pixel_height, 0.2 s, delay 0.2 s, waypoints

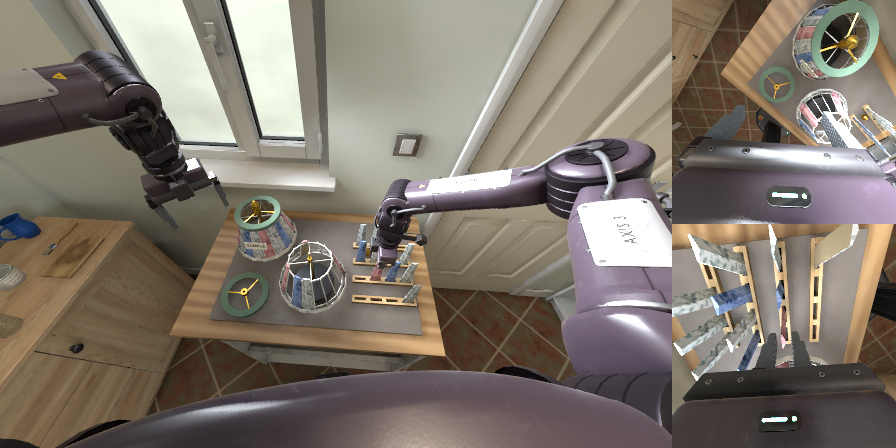R 147 644 359, 0 100 0, -7 0 -100, 20. L -332 408 365, 0 100 0, 81 0 58, 110. Base. Camera 808, 0 78 62, 100 0 0

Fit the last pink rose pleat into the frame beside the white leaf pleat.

R380260164501500500480 L199210400500500500500 B500500500
